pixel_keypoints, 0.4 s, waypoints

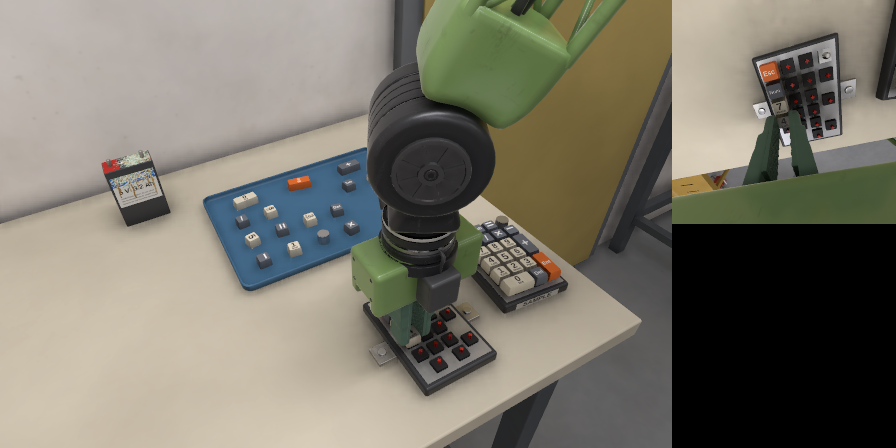R 79 119 510, 5 75 66, 89 -33 31, 14. Base. Camera 452, -5 -76 -65

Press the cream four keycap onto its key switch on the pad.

R577566530564685528579674520 B500500500
